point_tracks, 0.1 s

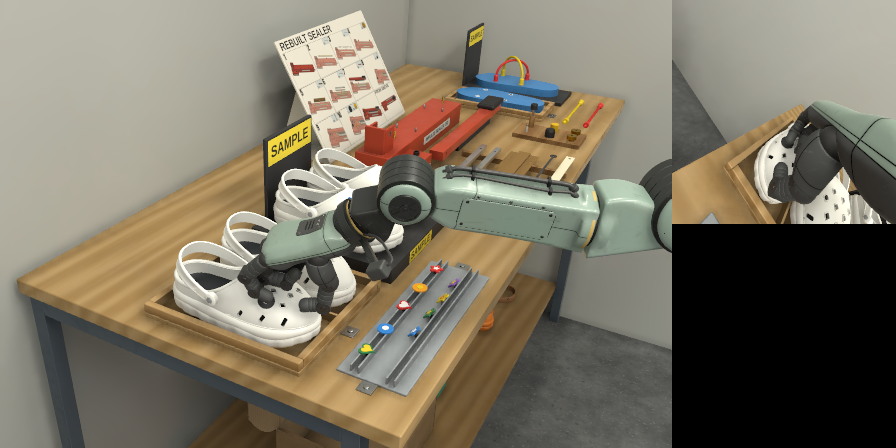R -73 116 1031, -17 77 62, -97 -23 3, 21, tips 22 28 129, 23 84 130, 8 53 89, -13 49 80. Base. Camera 644, 2 -88 -47
0: (295.4, 241.1, 0.957)
1: (298.1, 307.5, 1.030)
2: (270.7, 300.7, 1.032)
3: (0.022, 0.028, 0.129)
4: (0.023, 0.084, 0.130)
5: (0.008, 0.053, 0.089)
6: (-0.013, 0.049, 0.080)
base: (0.000, 0.000, 0.000)

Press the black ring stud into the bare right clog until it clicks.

0: (295.6, 249.2, 0.967)
1: (300.9, 314.4, 1.041)
2: (273.3, 308.1, 1.043)
4: (0.022, 0.084, 0.131)
